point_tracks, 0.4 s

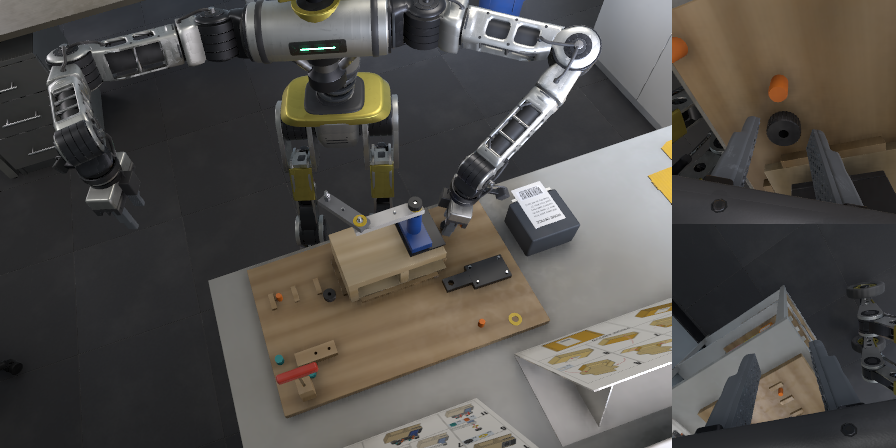R -400 -23 1021, 10 53 84, 3 -85 53, 44. L 269 -4 1233, -9 50 86, -20 84 -51, 42. Base. Camera 1109, -10 -53 -84
0: (104.4, 174.7, 0.920)
1: (129.6, 225.1, 1.004)
2: (137.1, 198.3, 1.038)
10: (462.4, 194.0, 1.129)
11: (446.0, 232.5, 1.217)
12: (448.4, 210.7, 1.249)
base: (0.000, 0.000, 0.000)

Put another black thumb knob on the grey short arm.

10: (461.5, 196.3, 1.138)
11: (445.2, 234.4, 1.225)
12: (447.7, 212.7, 1.257)
